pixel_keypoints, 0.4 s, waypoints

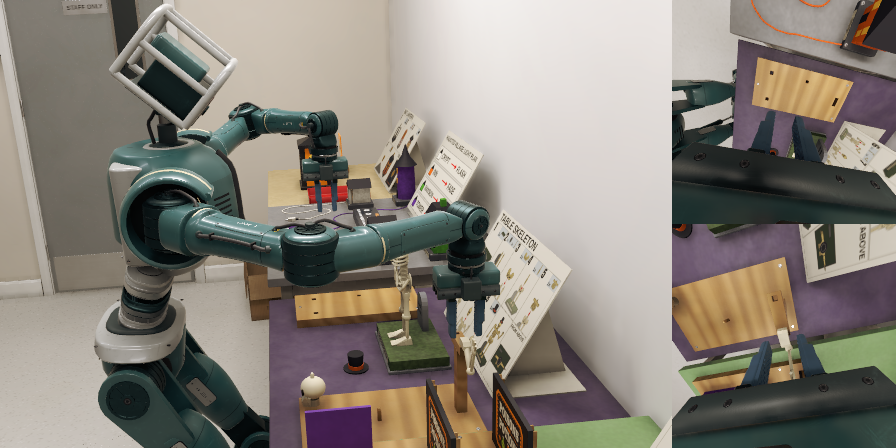R 234 191 1335, 4 94 33, 99 -7 7, 36. L -22 -44 1848, 5 95 29, 99 -7 8, 25. Base. Camera 775, -5 -95 -30

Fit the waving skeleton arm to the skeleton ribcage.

R628581506612673506642669506 L488402500499471500481473500 B500500500
